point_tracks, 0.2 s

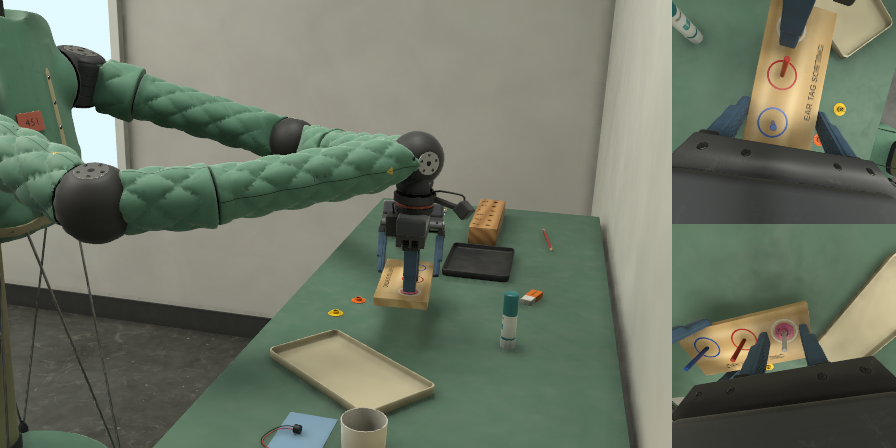R 126 94 1338, -2 96 28, -18 28 -94, 42. L 133 80 1451, -11 97 -23, -98 -7 17, 90. Camera 1391, 2 -96 -28
0: (413.3, 209.9, 1.304)
1: (411.5, 272.3, 1.367)
2: (408.1, 284.8, 1.309)
10: (413.1, 203.8, 1.478)
11: (377.9, 264.6, 1.460)
12: (437.7, 269.3, 1.442)

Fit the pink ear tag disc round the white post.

0: (414.6, 189.4, 1.294)
1: (412.8, 253.2, 1.357)
2: (409.5, 264.9, 1.299)
10: (413.1, 203.4, 1.479)
11: (385.5, 264.7, 1.458)
12: (430.0, 268.2, 1.445)
